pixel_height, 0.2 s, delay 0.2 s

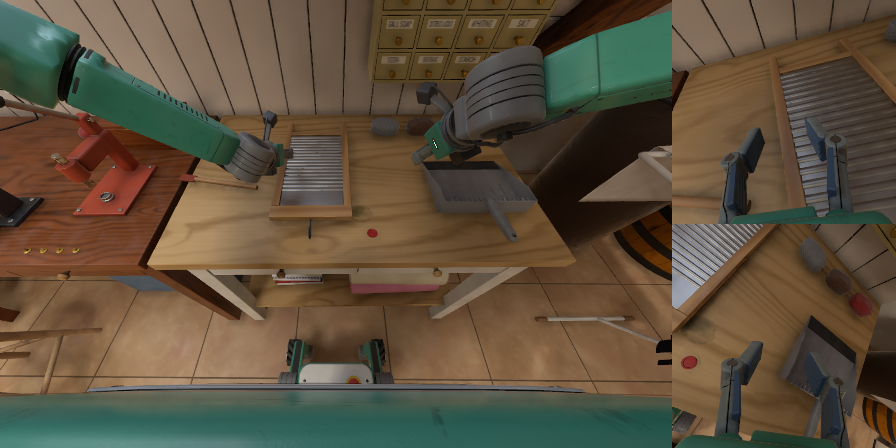R 199 304 396, 3 80 60, 90 -29 34, 50. L -163 407 530, 2 57 82, 100 0 -2, 50. Base. Head 0 55. Camera 496, 0 82 57, 100 0 0

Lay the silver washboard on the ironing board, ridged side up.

R387151150515515516500 L279156065500498501500 B500500500
